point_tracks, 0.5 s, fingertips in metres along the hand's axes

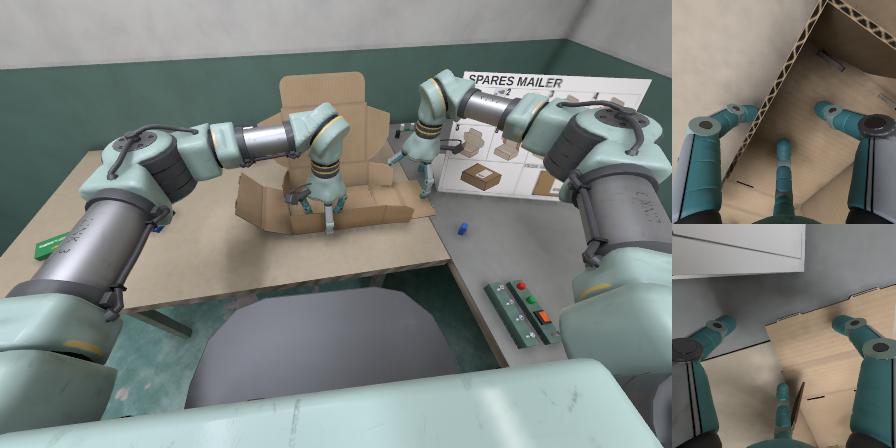R 222 -133 686, -1 61 79, -64 61 -47, 118, tips 0 -67 147, 58 33 147, -59 32 146. L -26 -17 605, -2 65 76, -93 -29 22, 59, tips 0 47 145, 33 -22 146, -22 -13 143. Base. Head -6 52. Camera 482, 0 -62 -79
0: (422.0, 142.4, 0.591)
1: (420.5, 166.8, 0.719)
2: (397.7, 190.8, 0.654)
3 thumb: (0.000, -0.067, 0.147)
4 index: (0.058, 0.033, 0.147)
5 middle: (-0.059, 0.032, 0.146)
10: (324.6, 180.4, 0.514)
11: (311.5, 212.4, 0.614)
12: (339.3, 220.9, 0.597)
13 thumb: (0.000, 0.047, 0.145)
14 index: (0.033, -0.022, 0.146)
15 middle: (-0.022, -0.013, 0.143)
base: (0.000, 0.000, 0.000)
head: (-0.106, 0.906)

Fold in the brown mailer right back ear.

0: (411.2, 153.9, 0.563)
1: (408.9, 176.0, 0.693)
2: (390.8, 205.2, 0.621)
3 thumb: (0.000, -0.066, 0.147)
4 index: (0.058, 0.034, 0.146)
5 middle: (-0.056, 0.037, 0.147)
10: (323.2, 182.2, 0.528)
11: (306.7, 212.8, 0.631)
12: (345.0, 223.5, 0.603)
13 thumb: (0.000, 0.051, 0.147)
14 index: (0.044, -0.025, 0.146)
15 middle: (-0.050, -0.029, 0.146)
